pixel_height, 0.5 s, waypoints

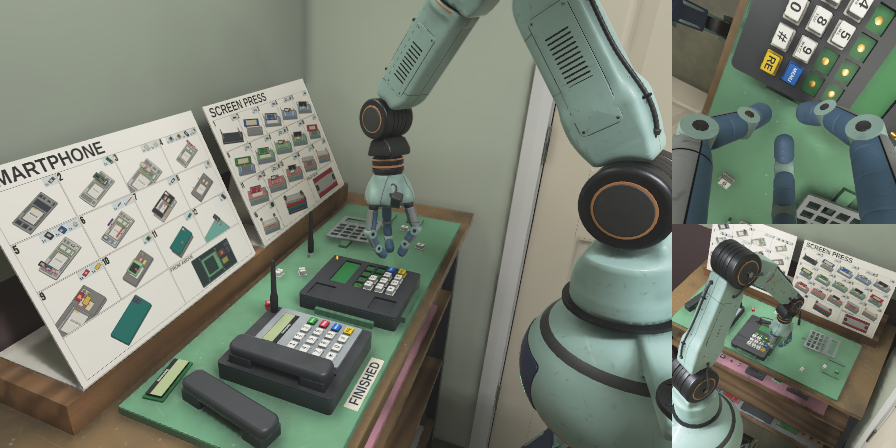R 118 453 889, 9 98 -17, -89 16 44, 24, tips 0 -20 147, 18 10 147, -17 10 147. Base. Camera 526, 1 41 91, 100 -2 0

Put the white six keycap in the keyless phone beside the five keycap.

R414230071511431514501t500500500i499500500m500500500
